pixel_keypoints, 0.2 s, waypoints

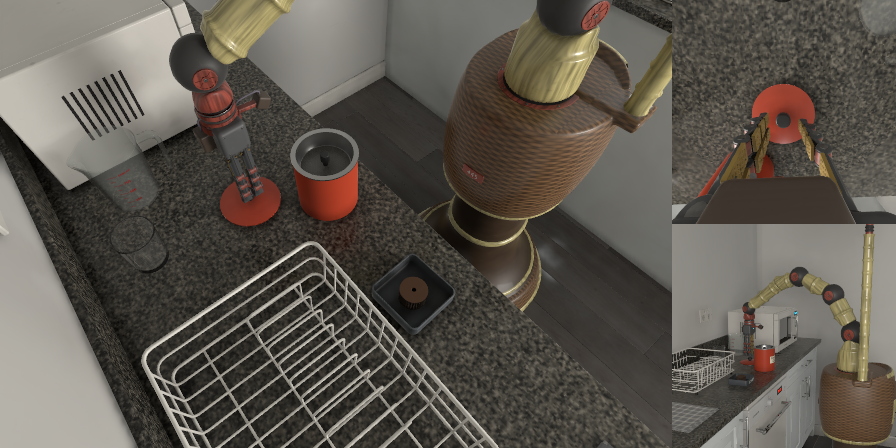R -184 -86 876, 5 54 84, -60 -66 45, 48. Base. Camera 1666, -4 -54 -84

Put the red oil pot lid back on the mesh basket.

R394385525419461522402431522 B500499500
